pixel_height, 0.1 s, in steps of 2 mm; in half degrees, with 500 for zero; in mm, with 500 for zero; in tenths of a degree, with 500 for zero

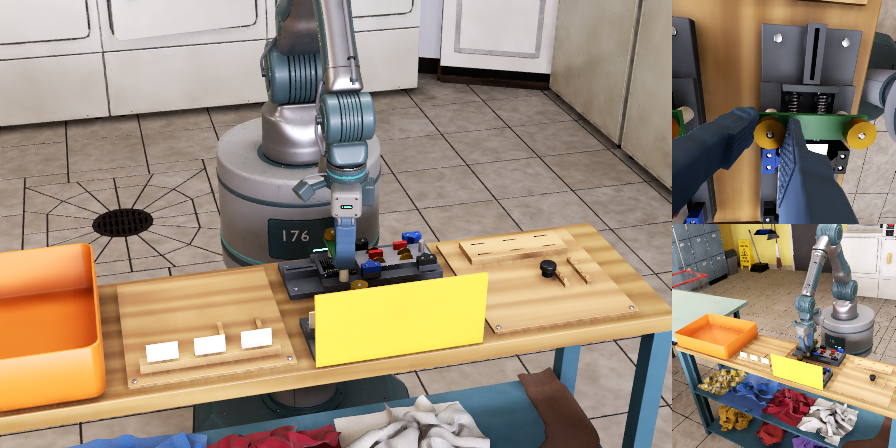R 15 859 1455, -1 100 7, -1 -7 100, 25. Base. Camera 1725, 0 48 87, 100 0 0

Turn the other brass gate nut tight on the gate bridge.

R347251433500556499475 B500500500
